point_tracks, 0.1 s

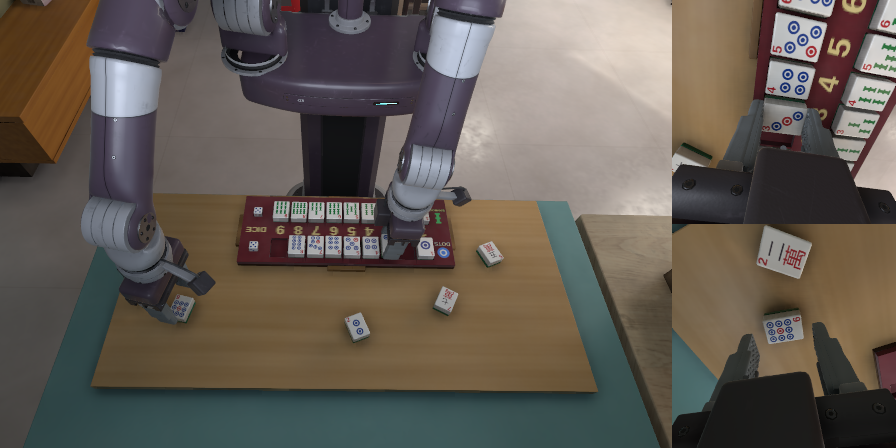R -260 121 680, -3 55 83, 22 -81 55, 54. L 100 33 762, -10 51 85, 0 -86 51, 39. Base. Camera 710, 3 -56 -83
0: (149.1, 262.8, 0.581)
1: (164.2, 319.3, 0.660)
2: (183.7, 277.9, 0.701)
10: (406.1, 204.6, 0.660)
11: (389.0, 226.9, 0.777)
12: (391.1, 255.5, 0.747)
base: (0.000, 0.000, 0.000)

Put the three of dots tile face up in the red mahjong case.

0: (149.0, 262.7, 0.581)
1: (164.2, 319.1, 0.660)
2: (183.6, 277.7, 0.701)
10: (404.9, 207.6, 0.667)
11: (388.0, 226.5, 0.788)
12: (390.4, 260.7, 0.751)
